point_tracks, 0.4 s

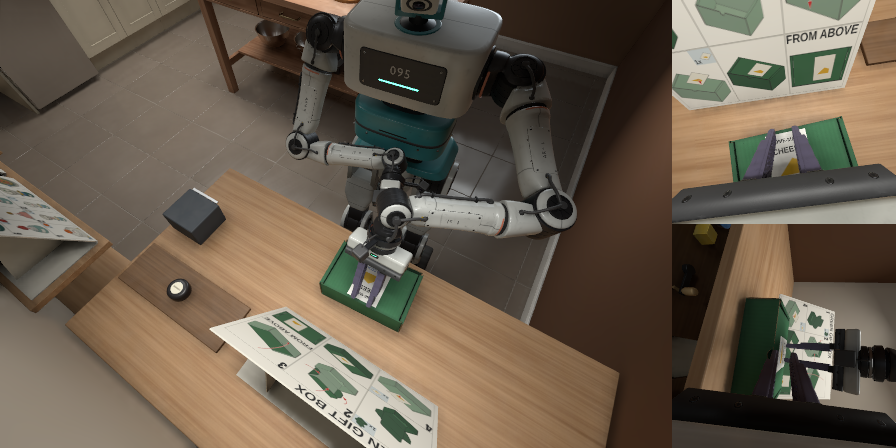R 118 65 849, -18 92 -35, -15 -37 -92, 21. L 64 169 790, -17 77 62, -84 -44 32, 30. Base. Camera 850, -3 -54 -84
0: (387.9, 205.6, 0.890)
1: (382.2, 251.1, 0.867)
2: (381.9, 246.2, 0.830)
10: (374.7, 259.3, 0.716)
11: (353.1, 290.0, 0.797)
12: (371.6, 300.8, 0.782)
base: (0.000, 0.000, 0.000)

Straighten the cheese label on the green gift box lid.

0: (363.7, 191.3, 0.911)
1: (361.5, 237.4, 0.906)
2: (359.0, 230.5, 0.845)
10: (382.0, 248.9, 0.731)
11: (360.1, 280.1, 0.813)
12: (378.4, 290.5, 0.797)
